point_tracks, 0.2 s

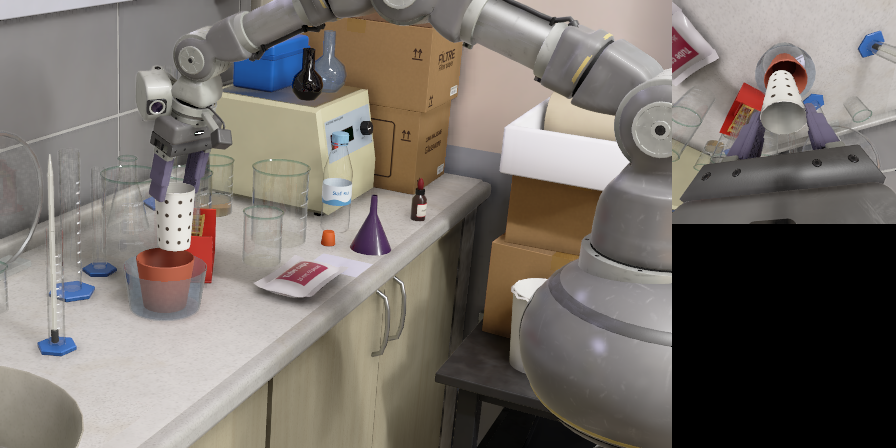R -249 -57 1624, -26 84 47, -65 21 -73, 57. Camera 695, 6 -94 -33
0: (189.0, 116.8, 1.568)
1: (192.5, 181.4, 1.653)
2: (154.5, 190.7, 1.596)

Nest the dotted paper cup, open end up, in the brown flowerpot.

0: (181.5, 120.1, 1.570)
1: (184.4, 184.3, 1.655)
2: (146.9, 193.4, 1.599)
